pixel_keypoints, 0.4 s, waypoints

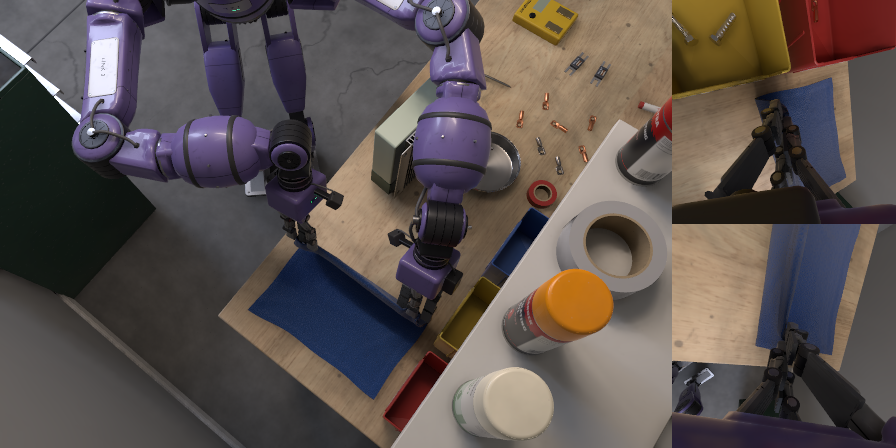R -68 26 1187, 4 65 76, -59 63 -51, 0. L 152 164 1133, -8 67 74, -58 57 -58, 0. Camera 2139, -3 -32 -95

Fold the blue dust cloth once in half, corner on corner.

R446499513449558506441569501 L567607515553680495559668501
